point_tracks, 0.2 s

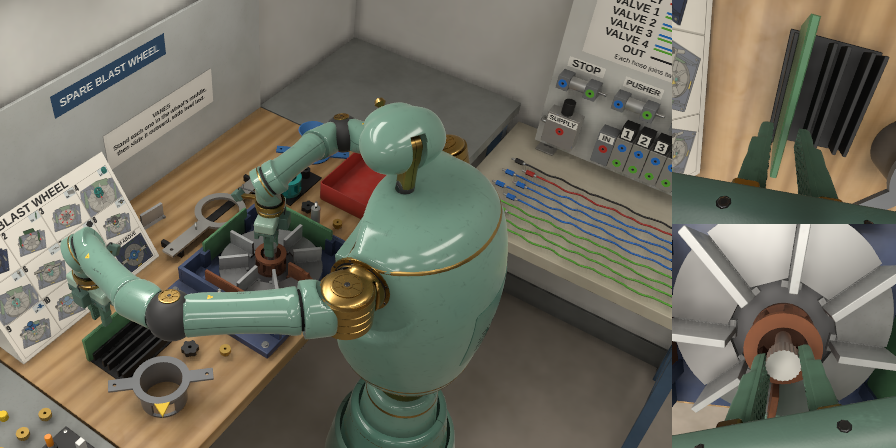R -155 55 1900, -3 73 68, 22 -66 72, 28. L -512 202 1724, -4 72 69, 82 41 -39, 22. Base. Camera 1438, 5 -73 -69
0: (269.1, 208.8, 1.818)
1: (267.7, 252.7, 1.883)
2: (273.3, 239.0, 1.918)
10: (90.8, 278.5, 1.641)
11: (107.1, 320.1, 1.716)
12: (93.6, 311.3, 1.732)
base: (0.000, 0.000, 0.000)

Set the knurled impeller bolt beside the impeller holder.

0: (268.6, 207.4, 1.818)
1: (271.0, 247.3, 1.893)
2: (268.8, 241.7, 1.907)
10: (90.9, 278.4, 1.642)
11: (107.2, 320.0, 1.716)
12: (93.6, 311.2, 1.732)
